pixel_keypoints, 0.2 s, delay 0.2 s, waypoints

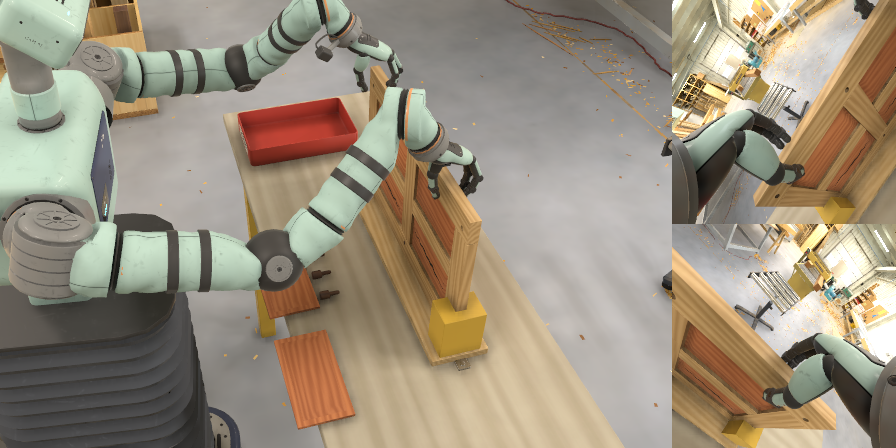R 190 -56 1223, 0 75 67, 96 -19 20, 34, tips 13 16 105, 18 62 106, 4 63 105. L 78 -261 1386, 6 68 73, -99 10 -1, 34, tips 13 -16 104, 18 -63 105, 3 -63 105. Base. Camera 1075, 0 -75 -67

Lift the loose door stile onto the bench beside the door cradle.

R620360500599452500625445499t500506500i500495500m500495500 L557213535543300525566295531t500495500i500505500m500505500 B501500500
